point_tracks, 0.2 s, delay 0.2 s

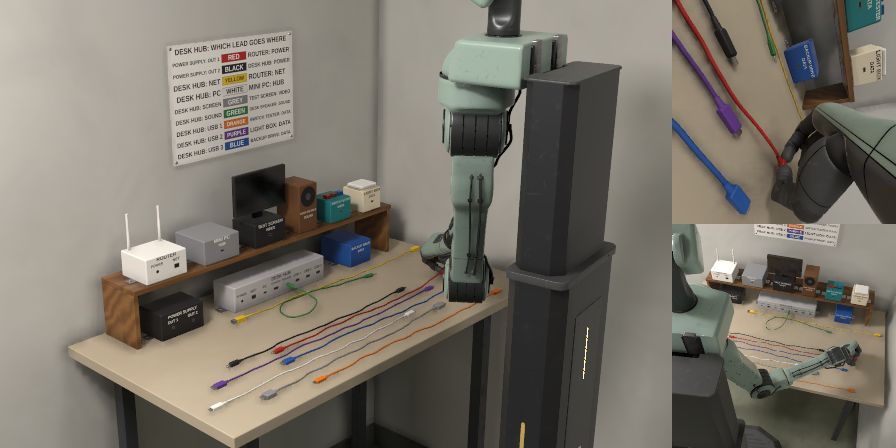R 308 135 2635, 34 63 70, -74 -28 61, 0, tips 22 44 128, 25 68 130, 8 52 82, -14 48 73. Base. Camera 1760, 0 -95 -32
0: (433.2, 244.8, 2.551)
1: (447.4, 272.0, 2.629)
2: (441.6, 269.8, 2.641)
3: (0.022, 0.044, 0.128)
4: (0.025, 0.068, 0.130)
5: (0.008, 0.052, 0.082)
6: (-0.014, 0.048, 0.073)
base: (0.000, 0.000, 0.000)

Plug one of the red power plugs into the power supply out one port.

0: (433.2, 241.6, 2.548)
1: (447.5, 268.9, 2.626)
2: (441.7, 266.7, 2.638)
3: (0.023, 0.053, 0.123)
4: (0.027, 0.058, 0.125)
5: (0.008, 0.053, 0.076)
6: (-0.014, 0.050, 0.068)
